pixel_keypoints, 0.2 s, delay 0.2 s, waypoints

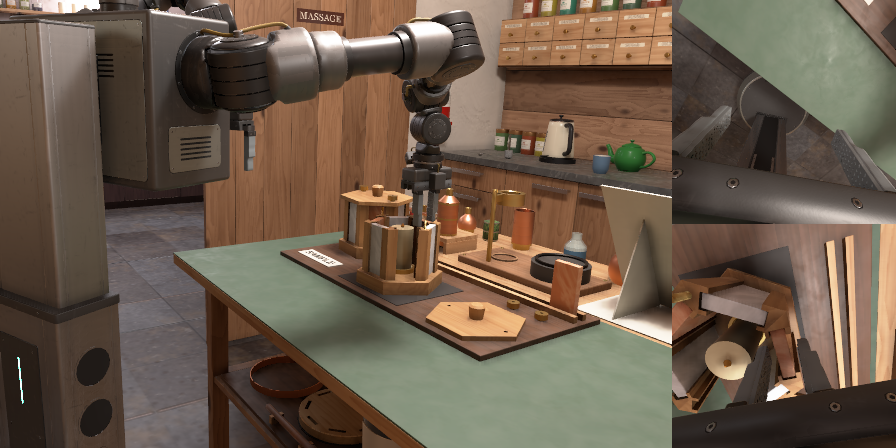R 201 -9 1364, -3 97 23, 84 -10 54, 30. L -238 -135 1306, -4 97 23, 85 15 -50, 110. Base. Camera 1252, 3 -97 -23

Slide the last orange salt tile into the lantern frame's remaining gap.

R595388488583469488600466488 L390323500 B500500500
